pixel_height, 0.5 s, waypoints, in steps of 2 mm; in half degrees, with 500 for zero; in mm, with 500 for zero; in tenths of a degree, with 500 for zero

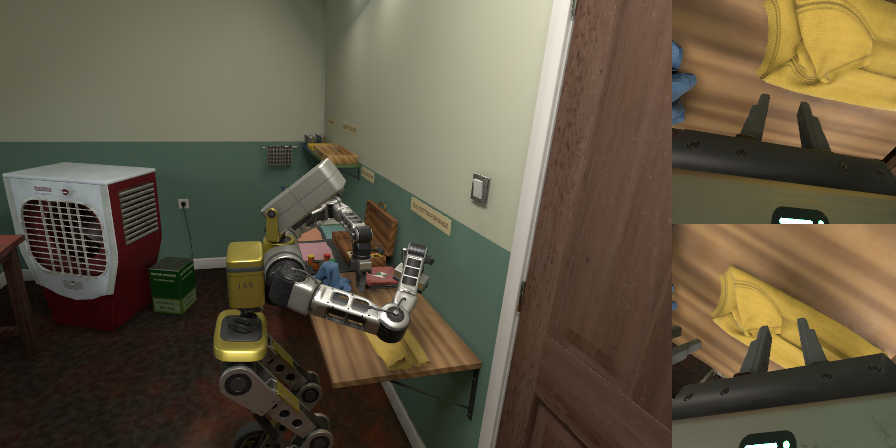R 264 676 1275, -2 94 33, 79 22 -58, 33. L 110 700 1399, 0 100 -2, 23 -2 -97, 36. Base. Camera 1570, 1 31 95, 100 -3 0

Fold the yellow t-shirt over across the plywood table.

R395288435470559513500 L358288428499502490500 B500500500
